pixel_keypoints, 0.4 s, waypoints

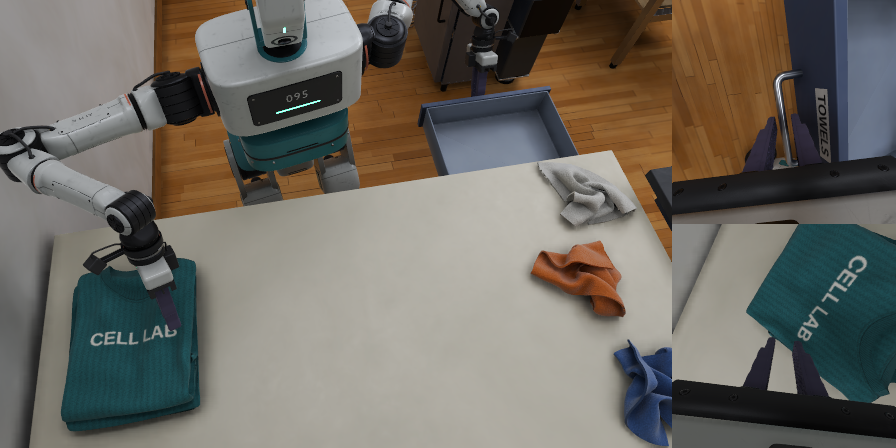R -332 187 947, 5 80 60, -54 -49 69, 28. L 451 -394 1513, 9 78 62, 14 61 -78, 24. Base. Camera 1871, -2 -46 -89

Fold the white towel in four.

R318572500 L644232474643293475638286476
